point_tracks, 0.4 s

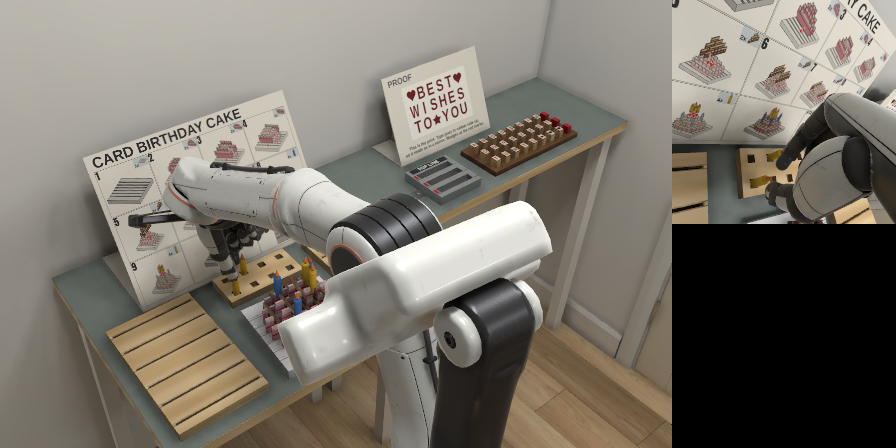R -187 72 1326, 13 78 61, 0 -62 79, 7, tips 21 46 177, 22 87 178, 9 61 105, -14 57 94, -30 56 84. Base. Camera 973, 0 -78 -62
0: (216.7, 210.3, 1.253)
1: (231.1, 267.5, 1.316)
2: (232.8, 257.8, 1.337)
3: (0.021, 0.046, 0.177)
4: (0.022, 0.087, 0.178)
5: (0.009, 0.061, 0.105)
6: (-0.014, 0.057, 0.094)
7: (-0.030, 0.056, 0.084)
base: (0.000, 0.000, 0.000)

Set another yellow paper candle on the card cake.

0: (217.3, 212.6, 1.256)
1: (231.4, 269.4, 1.320)
2: (233.0, 259.6, 1.341)
3: (0.022, 0.046, 0.177)
5: (0.009, 0.062, 0.106)
6: (-0.014, 0.057, 0.093)
